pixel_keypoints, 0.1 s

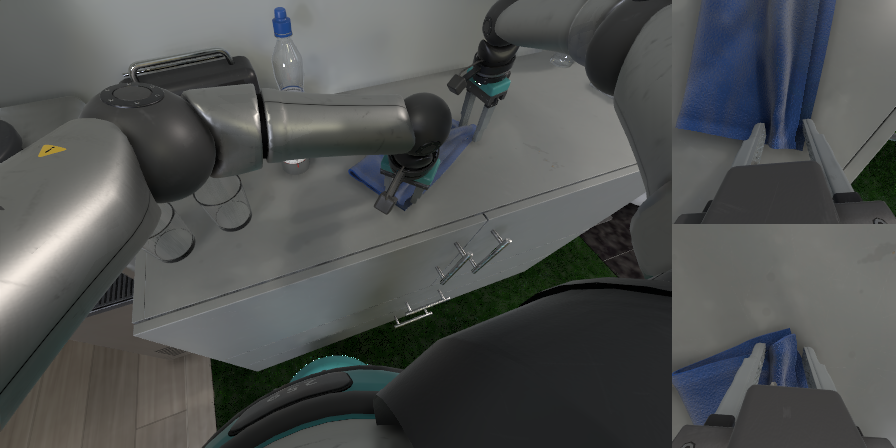R 322 -226 642, 17 49 86, 38 77 -51, 42. L 132 -62 534, 14 24 96, 90 38 -23, 42. Camera 1298, 0 -54 -84

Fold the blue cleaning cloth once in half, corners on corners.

R648290509623347510642373504 L569413501579462499547444502
